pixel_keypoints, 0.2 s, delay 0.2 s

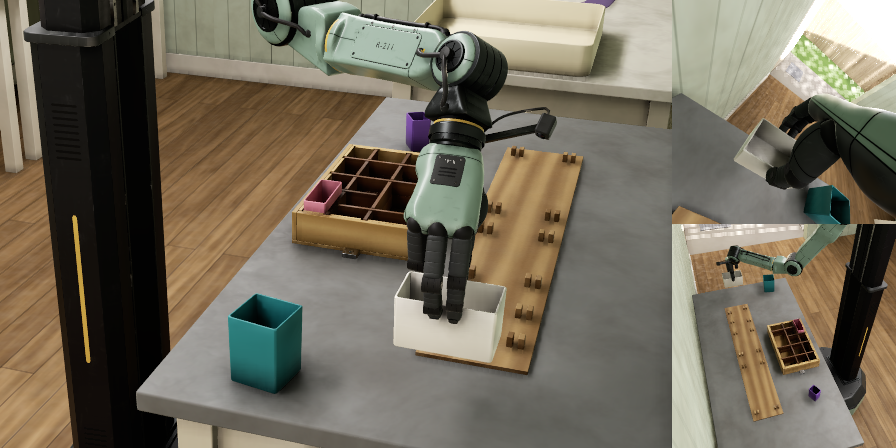R 135 76 1218, -1 91 42, -30 40 -87, 65, tips 19 13 149, 31 97 150, 8 97 150, -14 51 69. Base. Camera 748, 2 -91 -42

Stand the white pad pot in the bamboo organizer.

R622443496622566491609606501t501517499i499491499m500491498r500501499
